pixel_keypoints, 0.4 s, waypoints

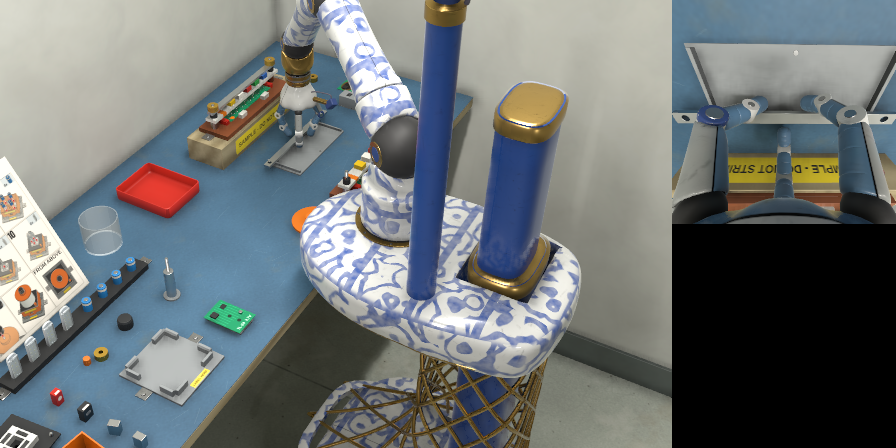R -89 -217 2204, 0 77 64, -85 33 -40, 43, tips 0 -30 147, 26 15 147, -25 15 147. Base. Camera 1275, 0 -77 -64

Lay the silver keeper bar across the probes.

R462304501472363500453372502t500506500i494497500m505497500 B500500500
